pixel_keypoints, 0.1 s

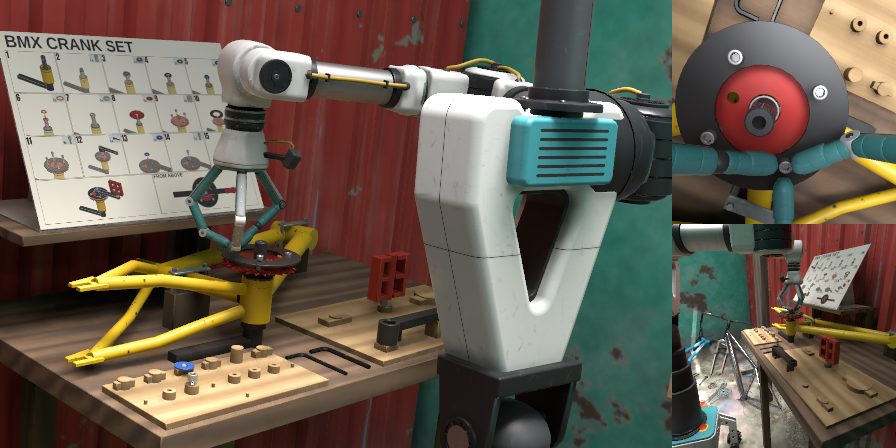R -157 57 1530, -11 97 22, -77 6 -64, 12, tips 0 -12 167, 11 7 167, -11 6 167. Base. Camera 531, 11 -97 -22

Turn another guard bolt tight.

R403441500400554504391561495t500500500i499500500m500500500
